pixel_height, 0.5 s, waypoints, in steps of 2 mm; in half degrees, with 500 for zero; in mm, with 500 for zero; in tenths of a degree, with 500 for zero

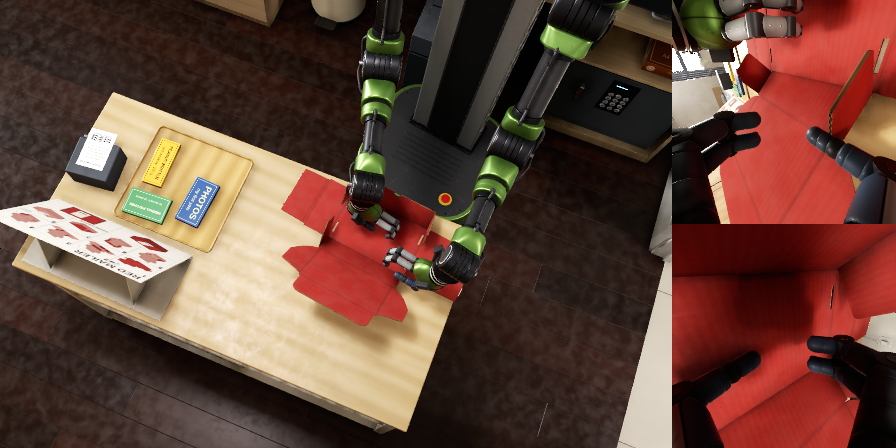R 150 1756 579, 47 83 -30, 73 -56 -39, 45, tips 0 -32 129, 12 30 130, -12 30 130. L 161 1674 458, -76 57 31, 43 80 -41, 44, tips 0 31 130, 12 -30 130, -12 -30 130. Base. Camera 2548, 1 95 32, 100 -1 0

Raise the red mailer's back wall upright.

R381232391499500498515t500481505i500501501m500501501 L399249434504500498501t500501500i500500500m500500500 B500500500
